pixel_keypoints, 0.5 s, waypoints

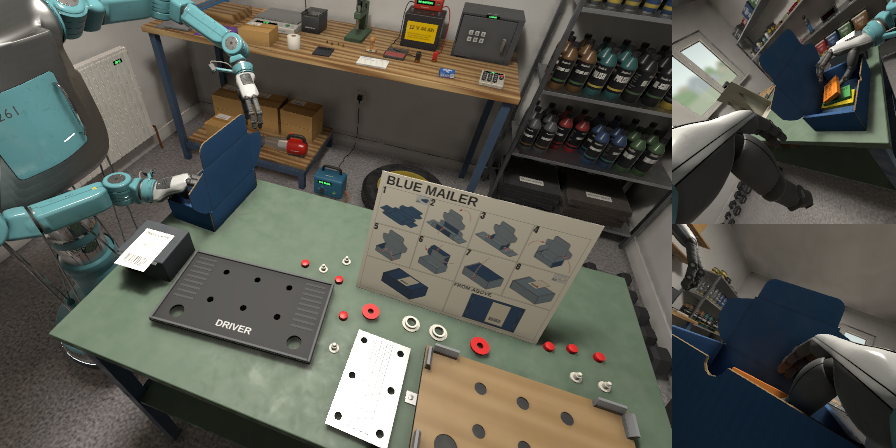R -347 -78 979, 72 33 61, 70 -38 -61, 46, tips 15 16 124, 21 76 126, 5 77 125. L -271 -334 1133, 2 81 59, -48 -51 72, 80, tips 15 1 124, 21 -94 126, 4 -94 126. Base. Camera 1540, 6 -71 -70

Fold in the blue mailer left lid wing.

R331426493366461496378449503t500500500i500500500m500500500 L409285500411336503420352497t500500500i500500500m500500500 B500500500
